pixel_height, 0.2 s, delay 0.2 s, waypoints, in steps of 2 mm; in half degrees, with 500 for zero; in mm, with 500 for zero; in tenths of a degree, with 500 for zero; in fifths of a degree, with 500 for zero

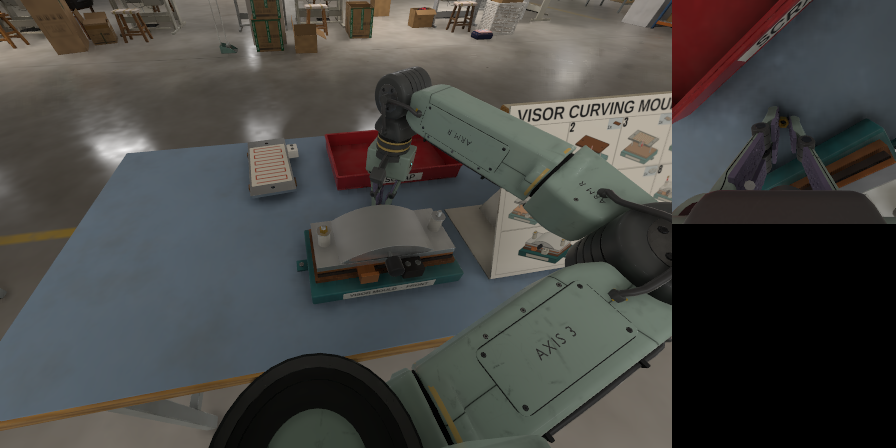R 109 414 442, 0 100 0, 88 0 -47, 12. Base. Head -10 48. Camera 1285, 0 74 67, 100 0 0

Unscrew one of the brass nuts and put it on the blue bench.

R381202435500500500510 B500500500 E504499
